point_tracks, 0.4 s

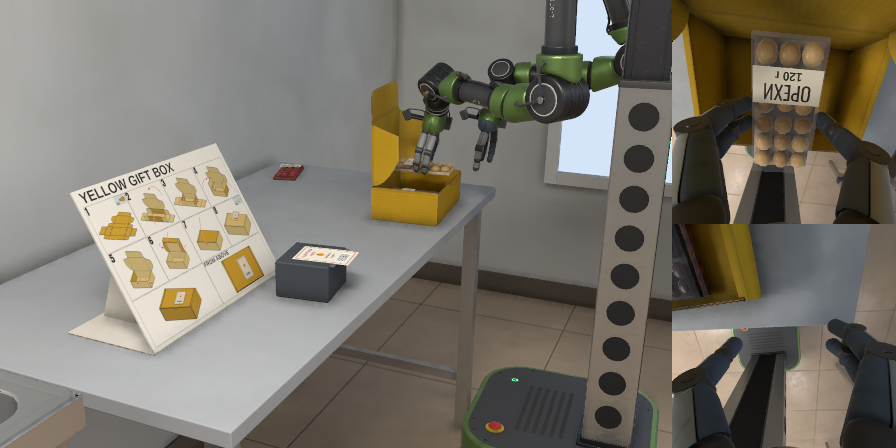R 397 -173 2208, -13 93 36, 39 -28 88, 93, tips 0 -56 145, 12 55 147, -12 55 146. L 231 -157 2094, -17 91 37, 35 -29 89, 65, tips 0 42 145, 12 -40 147, -12 -40 147. Base. Camera 632, 0 -95 -31
0: (489.0, 117.1, 2.165)
1: (475.5, 164.4, 2.158)
2: (485.2, 155.4, 2.257)
3: (0.000, -0.056, 0.145)
4: (0.012, 0.055, 0.147)
5: (-0.012, 0.055, 0.146)
10: (434.5, 117.7, 2.050)
11: (428.4, 158.6, 2.132)
12: (420.2, 166.0, 2.056)
13: (0.000, 0.042, 0.145)
14: (0.012, -0.040, 0.147)
15: (-0.012, -0.040, 0.147)
base: (0.000, 0.000, 0.000)

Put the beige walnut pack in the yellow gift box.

0: (488.9, 117.1, 2.165)
1: (475.4, 164.4, 2.158)
2: (485.2, 155.4, 2.258)
10: (428.8, 126.1, 2.064)
11: (422.4, 167.0, 2.139)
12: (415.2, 173.3, 2.077)
13: (0.000, 0.029, 0.143)
14: (0.012, -0.029, 0.145)
15: (-0.012, -0.027, 0.145)
